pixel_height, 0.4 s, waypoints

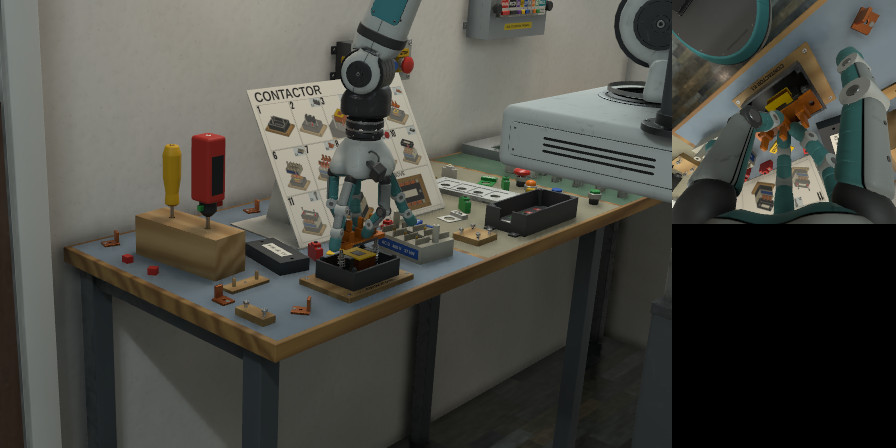R 57 455 1413, 0 100 0, -74 0 68, 10, tips 0 -14 146, 89 -29 145, 8 10 146, -7 10 147, -95 -31 143. Base. Camera 548, 1 30 95, 100 -4 0

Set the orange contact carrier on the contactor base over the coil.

R357228091501502499490t500516490i500500500m495488493r505487493l496499497 B500500500
